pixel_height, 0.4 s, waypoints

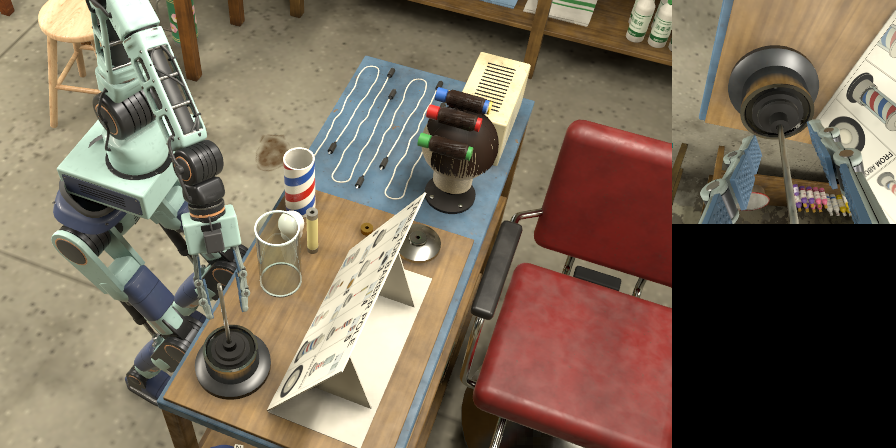R -194 1273 848, 12 89 -44, 96 0 27, 53. Base. Camera 1446, 1 77 63, 100 -1 0

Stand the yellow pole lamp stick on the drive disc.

R251220271504517501507 B500500500
